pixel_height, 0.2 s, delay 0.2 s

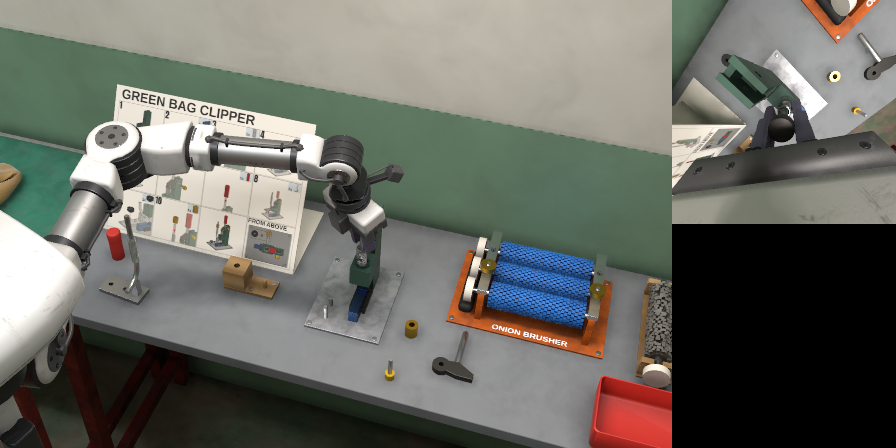R 56 1122 1148, 19 97 17, 63 2 -77, 23. Base. Camera 1291, 0 69 73, 100 -1 0

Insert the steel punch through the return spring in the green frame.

R362241165499500501477 B500500500
